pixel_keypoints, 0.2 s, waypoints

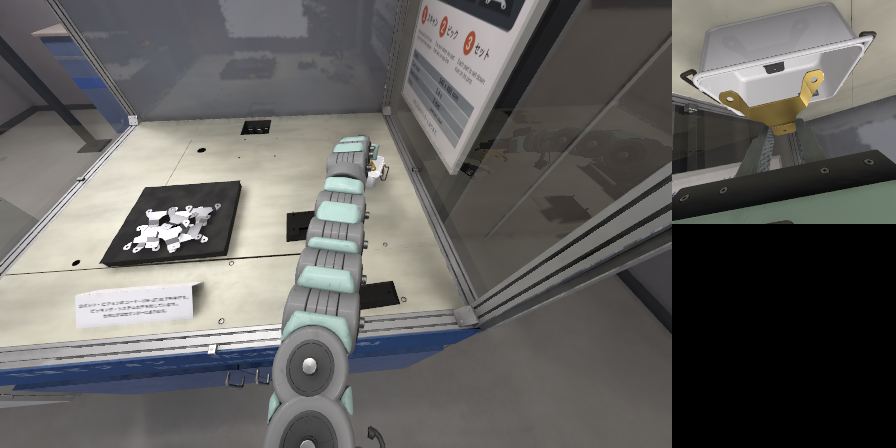R 109 -278 842, 23 -31 92, -96 -21 17, 33. Base. Camera 566, 0 -62 -79

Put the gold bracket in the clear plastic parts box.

R524399526530397526525396520 B500500500
